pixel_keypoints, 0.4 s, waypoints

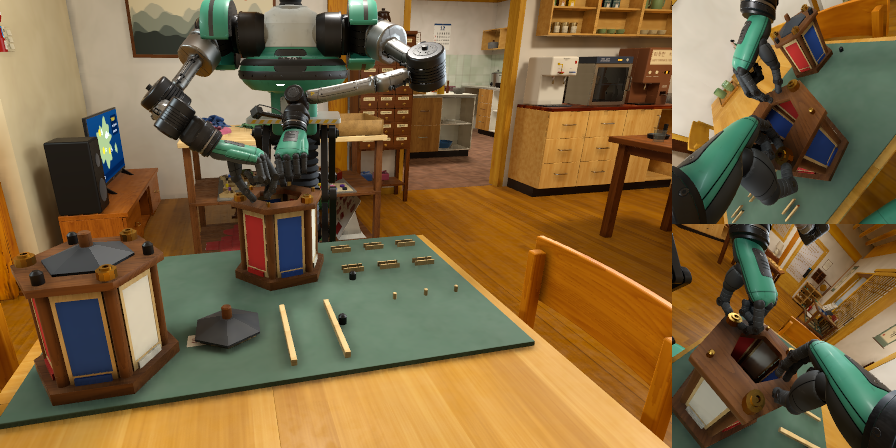R -163 -63 931, 24 89 37, 94 -31 12, 15, tips 15 32 124, 24 62 125, 6 62 125, -10 40 66, -21 39 60. L -119 -92 1068, 2 94 33, 10 -33 94, 12, tips 18 -28 106, 18 -65 107, 7 -44 71, -9 -40 63, -21 -39 57. Base. Camera 468, 0 -94 -34

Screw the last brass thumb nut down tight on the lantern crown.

R405380503412465503433456504t500488502i500500500m500500500r500500500l499500500 L448370498453442490446444507t500491497i502511496m500500495r499500496l501500497 B500500500
